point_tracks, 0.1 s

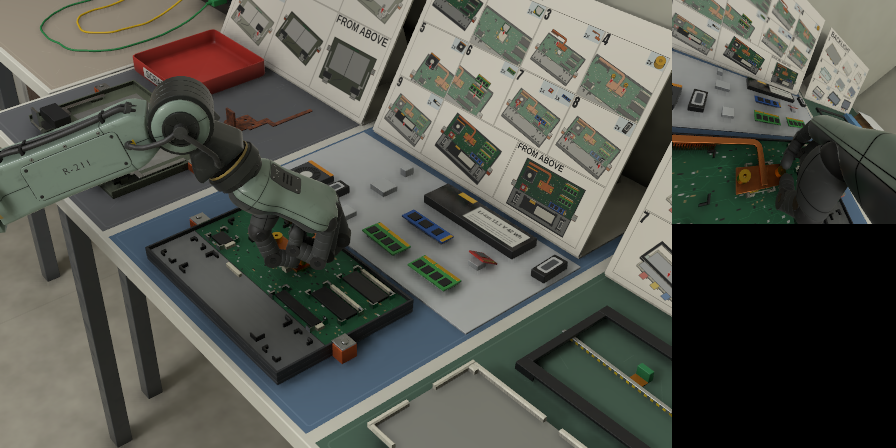R -39 52 1247, 3 81 59, 100 -2 -3, 0, tips 17 42 129, 26 67 131, 8 54 75, -14 52 67. Base. Camera 790, -3 -81 -58
0: (298.5, 184.6, 1.176)
1: (295.9, 265.0, 1.247)
2: (311.9, 264.6, 1.246)
3: (0.017, 0.042, 0.129)
4: (0.026, 0.067, 0.131)
5: (0.008, 0.054, 0.075)
6: (-0.014, 0.052, 0.067)
base: (0.000, 0.000, 0.000)

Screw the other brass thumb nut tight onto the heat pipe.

0: (296.6, 183.5, 1.180)
1: (293.8, 263.8, 1.251)
2: (309.8, 263.4, 1.251)
3: (0.017, 0.041, 0.128)
4: (0.025, 0.067, 0.131)
5: (0.008, 0.054, 0.076)
base: (0.000, 0.000, 0.001)
